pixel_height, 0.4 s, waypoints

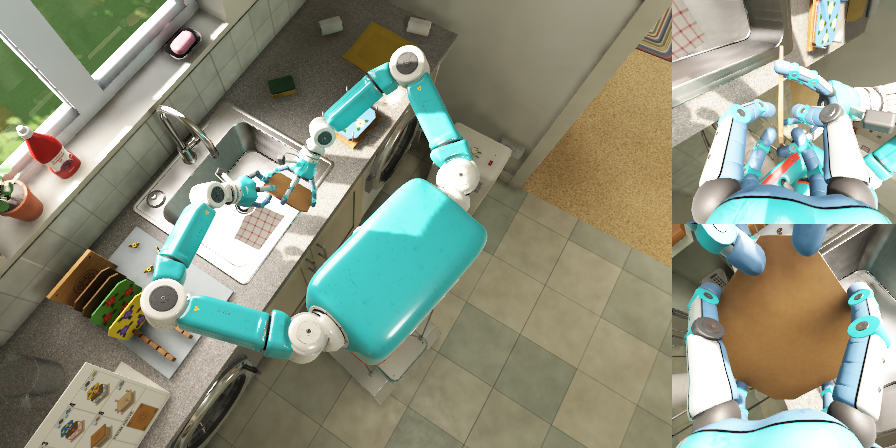R -173 1243 578, -49 69 -53, 14 67 73, 126, tips 0 -81 119, 81 0 118, 0 80 119, -80 0 119. L -230 1179 558, 54 72 43, -12 -44 89, 29, tips 0 20 123, 22 0 123, 0 -22 124, -21 0 123. Base. Camera 1438, -2 93 35, 100 3 0

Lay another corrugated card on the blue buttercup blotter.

R291188194501501498500t500508504i486500506m500488505r510500505 L239201284492522513499t500501500i500500500m500500500r500500500 B500500500
